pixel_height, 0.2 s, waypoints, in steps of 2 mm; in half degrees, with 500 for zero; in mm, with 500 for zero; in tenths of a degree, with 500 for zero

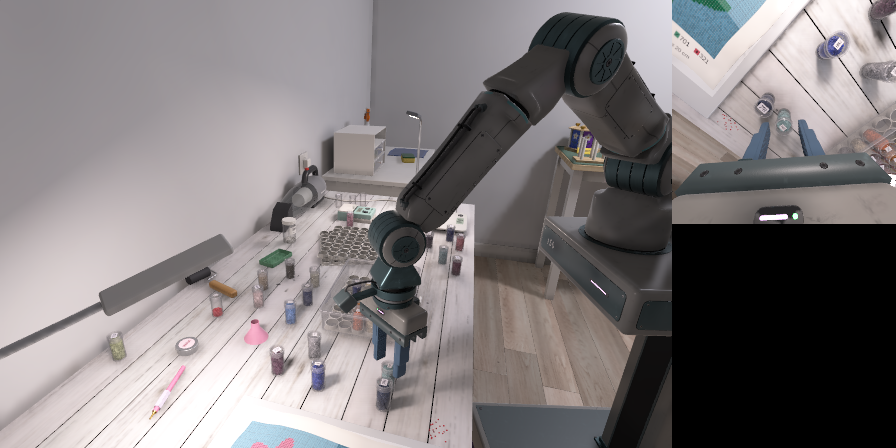R 89 463 538, 0 100 0, -55 0 84, 40. Base. Camera 1276, 0 37 93, 100 0 0

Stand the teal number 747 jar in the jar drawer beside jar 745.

R388360405
